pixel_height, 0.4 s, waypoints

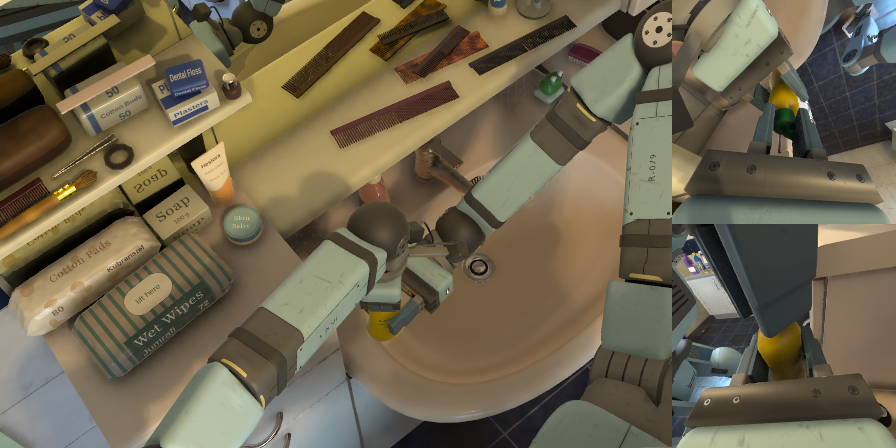R -23 1100 489, -70 9 -71, -72 0 70, 40. L -21 1039 492, 0 100 0, -6 0 -100, 24. Camera 1322, -7 86 50, 100 8 0

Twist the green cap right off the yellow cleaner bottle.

R382312222500499500496 L382291286500451500491
